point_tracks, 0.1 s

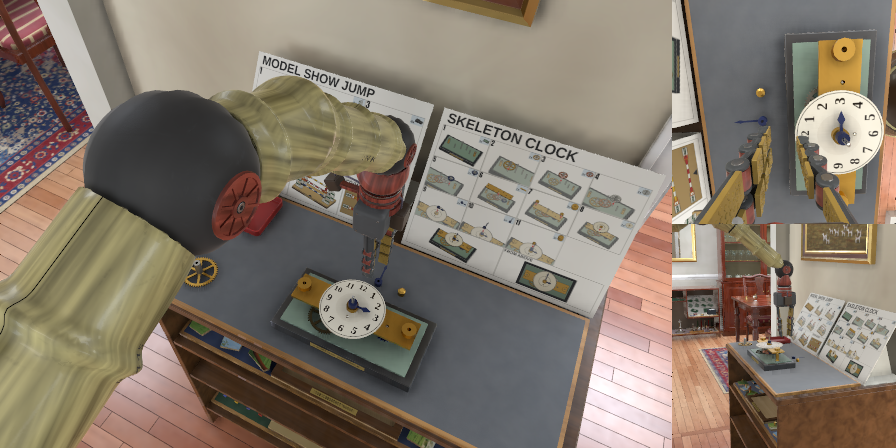R 67 66 925, 0 63 78, -45 70 -56, 28. Base. Camera 895, 1 -64 -77
0: (376.6, 217.0, 0.831)
1: (377.7, 249.8, 0.938)
2: (366.6, 269.6, 0.911)
base: (0.000, 0.000, 0.000)

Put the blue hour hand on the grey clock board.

0: (366.2, 223.0, 0.787)
1: (368.4, 257.1, 0.894)
2: (356.4, 278.0, 0.866)
